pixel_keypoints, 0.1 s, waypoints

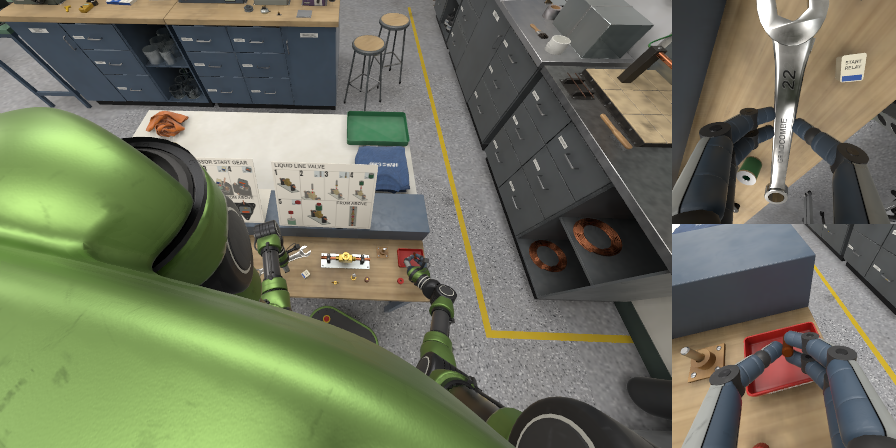R 353 152 1007, 17 -45 88, 98 19 -9, 1, tips 0 -9 145, 12 9 147, -12 8 147. L -226 162 975, -8 32 94, 42 87 -26, 17, tips 0 17 145, 12 -17 146, -12 -16 146. Base. Head 29 63. Camera 1818, 0 -45 -89

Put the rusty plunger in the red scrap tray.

R581575502576549501578550502t500502499i500497499m500497499 L443546499448558501446550497t500473487i500523490m500525488 B500500500 E498500
